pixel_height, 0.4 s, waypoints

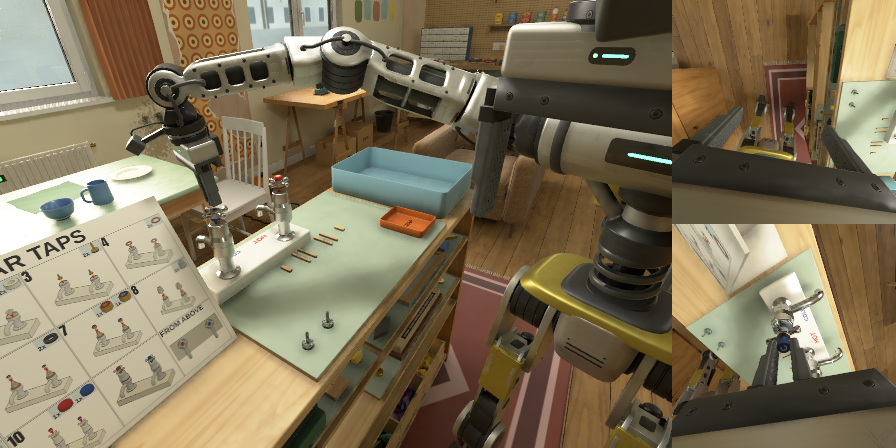R -251 283 611, 9 99 8, -63 0 77, 17. L 151 125 202, 0 100 0, -63 0 78, 110. Base. Camera 513, -2 50 87, 100 4 0

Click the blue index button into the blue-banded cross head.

R212199225500497500483 L566227388 B500500500
